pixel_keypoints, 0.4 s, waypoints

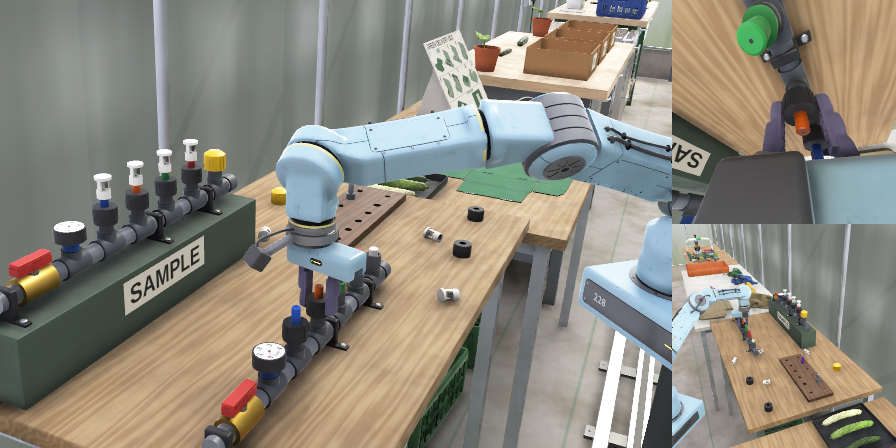R -37 102 1041, -5 93 37, 82 25 -52, 32. Base. Camera 571, 5 -93 -37

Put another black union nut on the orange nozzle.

R485486506480595512481617499 B500500500
